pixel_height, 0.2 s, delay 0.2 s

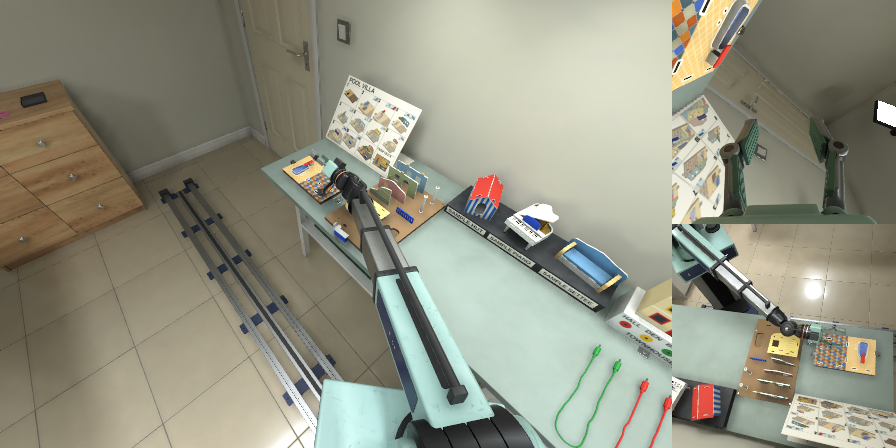R -70 657 897, -58 -4 81, -57 -69 -45, 60. Base. Camera 789, 0 77 64, 100 0 0

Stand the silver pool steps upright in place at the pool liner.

R319158133522477472500 B500500500
